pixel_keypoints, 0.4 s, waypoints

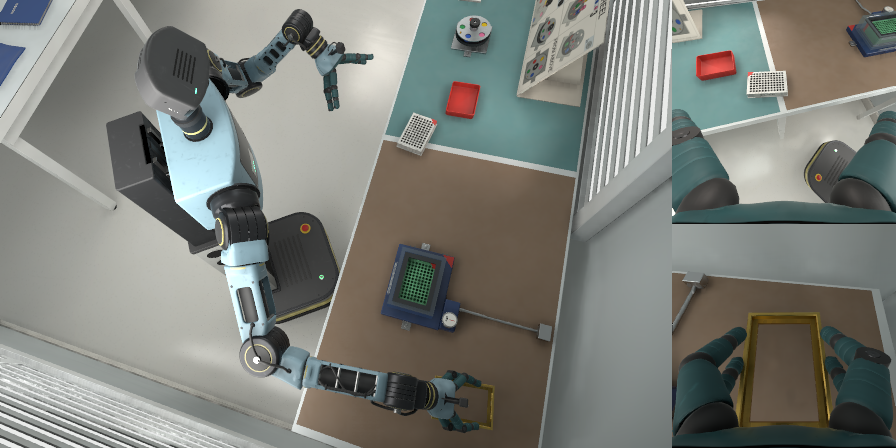R 314 423 1019, 81 32 49, -17 93 -33, 76, tips 19 -47 131, 19 46 131, -19 54 129, -19 -54 129. L 52 -398 1244, 70 58 42, -52 82 -25, 112, tips 19 95 113, 19 -95 113, -19 -92 115, -19 93 114. Base. Camera 1218, -12 -36 -93

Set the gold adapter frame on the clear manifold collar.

R597756483633730486631801483t500500500i500500500m500464500r500536500 L487247500t500500500i500500500m500499498r500502498 B500500500
